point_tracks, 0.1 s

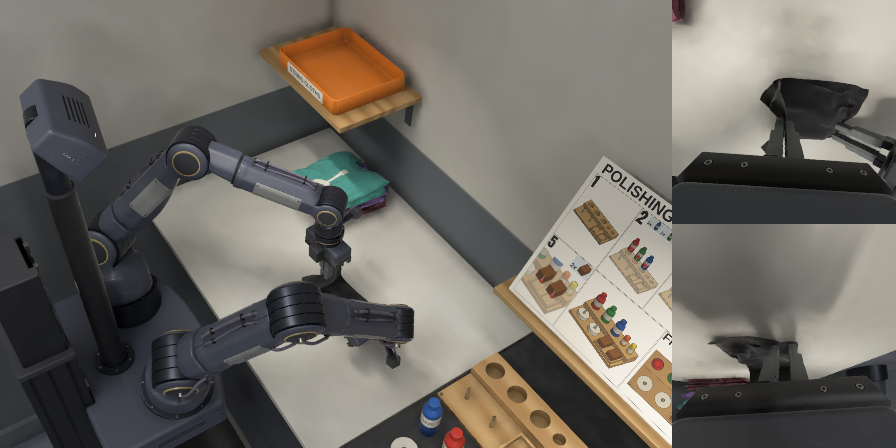R 26 238 1705, -45 14 88, -77 45 -46, 13. L -22 114 1733, -5 68 73, 64 58 -50, 3. Base. Camera 1404, 3 -70 -72
0: (371.8, 323.8, 1.599)
1: (351.7, 321.2, 1.713)
2: (341.0, 328.5, 1.697)
10: (327.5, 237.1, 1.646)
11: (328.6, 273.9, 1.727)
12: (322.5, 268.0, 1.739)
base: (0.000, 0.000, 0.000)

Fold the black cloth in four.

0: (371.6, 324.0, 1.600)
1: (351.6, 321.4, 1.713)
2: (340.8, 328.6, 1.698)
10: (331.6, 239.3, 1.636)
11: (332.0, 275.5, 1.719)
12: (326.5, 270.3, 1.729)
